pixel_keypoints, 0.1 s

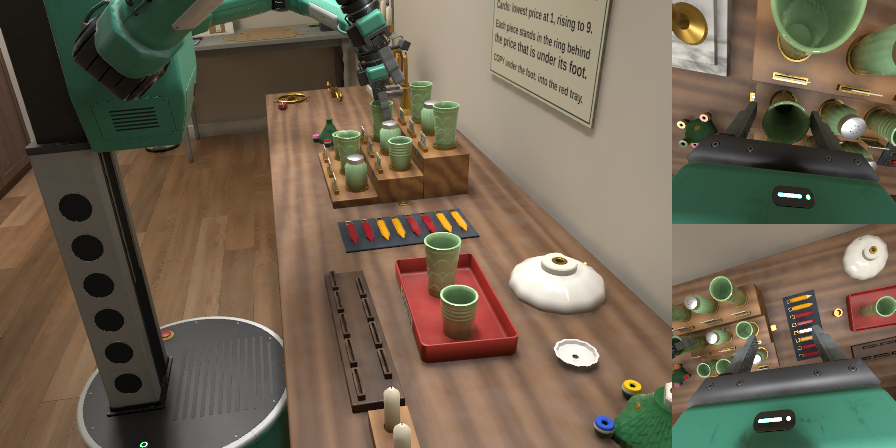R 111 -293 1081, 48 76 43, 6 46 -89, 80. L 122 -299 1474, 24 86 46, 13 44 -89, 77. Base. Camera 1313, -6 -89 -46

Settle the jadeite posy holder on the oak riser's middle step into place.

R528185500 L533239489547314489540300490 B500500500
